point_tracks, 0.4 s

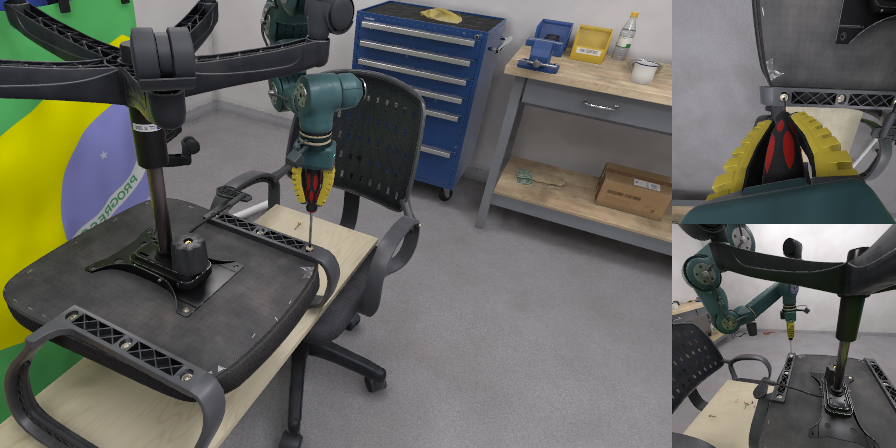R -51 -51 1042, -7 83 55, -98 -15 10, 17. Base. Camera 1425, 7 -83 -55
0: (313.7, 147.5, 0.976)
1: (319.7, 200.3, 1.041)
2: (302.8, 197.8, 1.044)
base: (0.000, 0.000, 0.000)

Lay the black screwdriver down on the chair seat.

0: (313.6, 148.6, 0.979)
1: (316.6, 200.6, 1.044)
2: (305.7, 199.7, 1.044)
